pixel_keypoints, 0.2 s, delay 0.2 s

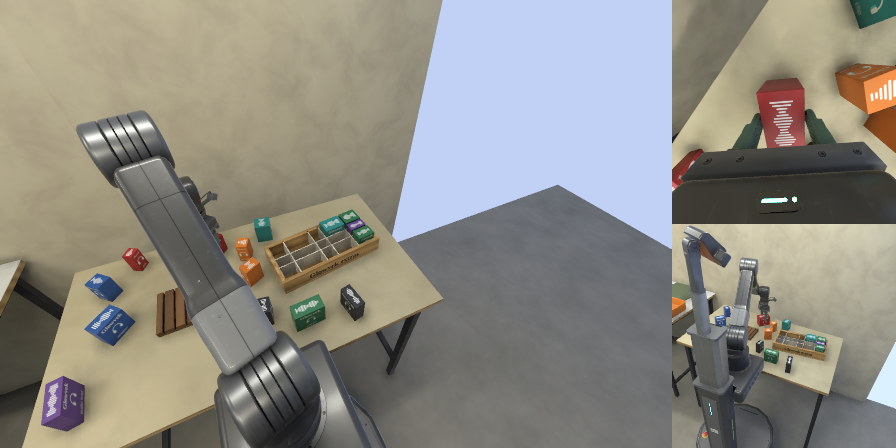R -445 67 935, 0 72 69, 96 21 -21, 60. Base. Camera 769, 0 -72 -70

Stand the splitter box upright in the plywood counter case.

R358483486362518486379525489 B500500500
